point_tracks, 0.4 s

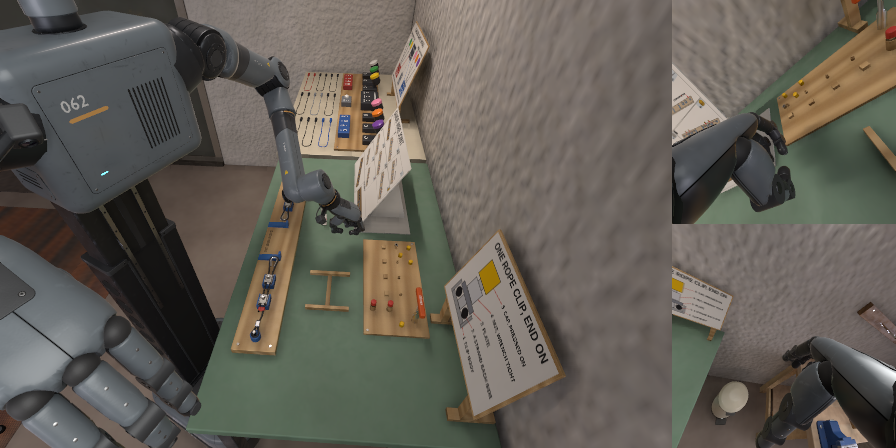R -168 118 255, -2 73 68, 88 33 -34, 96, tips 17 -13 122, 29 106 123, 6 107 125, -18 107 121. L 30 27 1042, -11 64 76, -98 7 -20, 6, tips 17 -30 107, 25 -63 109, 6 -44 75, -13 -40 66. Base. Camera 794, 2 -73 -68
0: (17.4, 280.6, 0.173)
1: (70.5, 342.3, 0.274)
2: (170.8, 416.1, 0.235)
3: (0.017, -0.013, 0.122)
4: (0.029, 0.106, 0.123)
5: (0.006, 0.107, 0.125)
6: (-0.018, 0.107, 0.121)
10: (349.9, 205.4, 0.951)
11: (340.4, 231.9, 1.039)
12: (348.5, 231.3, 1.044)
13: (0.017, -0.030, 0.107)
14: (0.025, -0.063, 0.109)
15: (0.006, -0.044, 0.075)
16: (-0.013, -0.040, 0.066)
base: (0.000, 0.000, 0.000)

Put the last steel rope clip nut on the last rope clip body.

0: (17.1, 280.4, 0.173)
1: (70.4, 342.1, 0.274)
2: (170.7, 416.1, 0.235)
10: (385.2, 208.9, 0.948)
11: (371.4, 234.5, 1.037)
12: (378.8, 232.9, 1.045)
15: (0.006, -0.044, 0.074)
